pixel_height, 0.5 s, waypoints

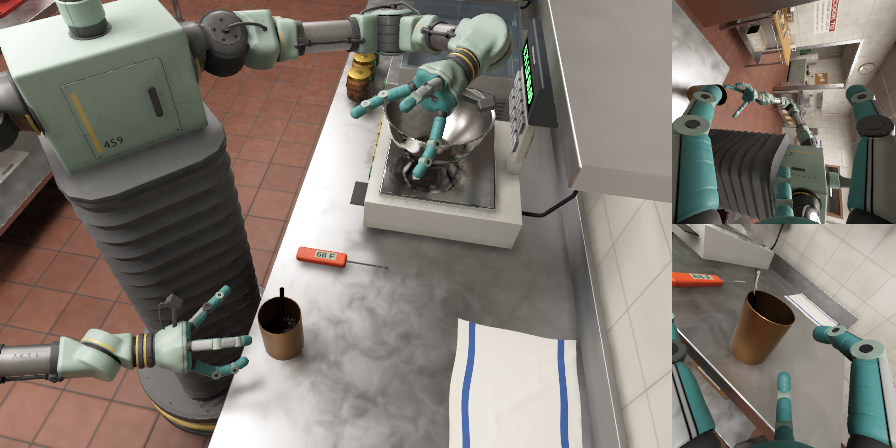R -178 808 415, 95 21 23, 23 0 -97, 120, tips 0 -115 125, 39 23 147, -38 22 147. L 92 471 605, -69 25 -68, 12 -89 -44, 142, tips 0 82 147, 71 -41 147, -71 -41 147. Camera 912, 0 76 65, 100 0 0

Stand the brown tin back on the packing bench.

R204329166500500500501t500500500i500500500m500500500 L394129441500500500499t500500500i500500500m500500500
